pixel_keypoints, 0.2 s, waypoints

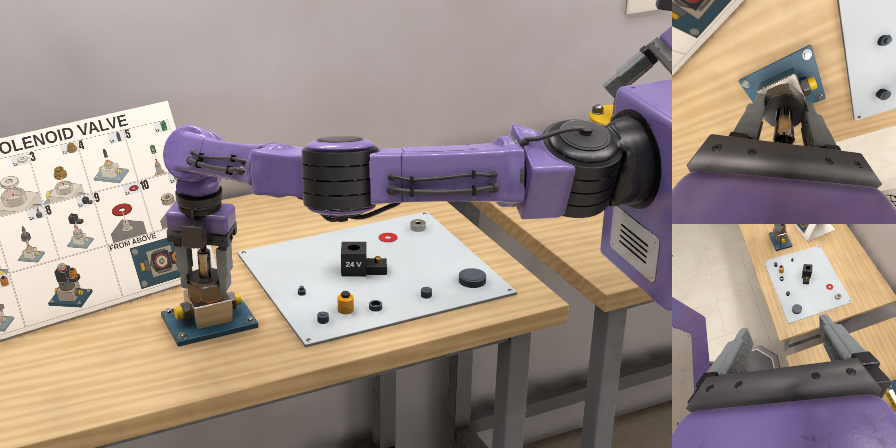R 431 -178 1651, -73 63 27, -19 -57 80, 94. L -200 85 1721, 2 89 46, 98 8 -19, 51. Base. Camera 1782, -2 -89 -46

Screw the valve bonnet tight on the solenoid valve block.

R852237500 L364477500382593491358570509 B500500500
